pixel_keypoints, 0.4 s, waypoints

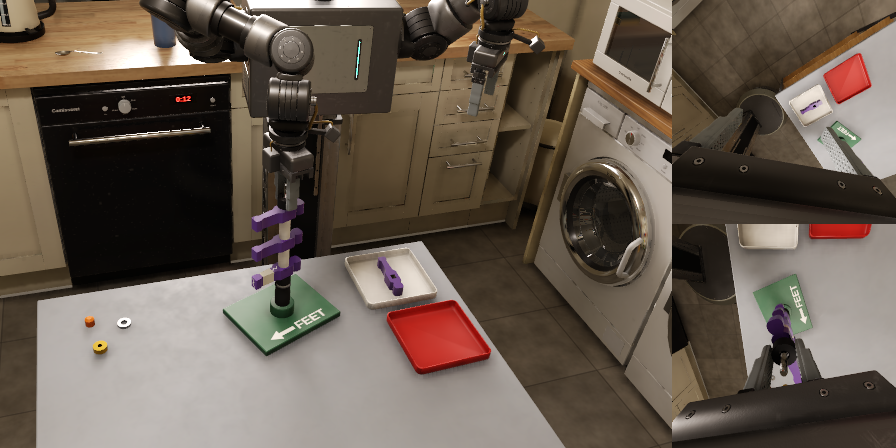R -95 -49 1329, -7 80 59, 53 53 -66, 30. L 307 -264 1466, -7 81 59, -44 50 -74, 110. Camera 1050, 7 -81 -58

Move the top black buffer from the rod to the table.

R449321463445406458450413472 L655230501635329501652295501
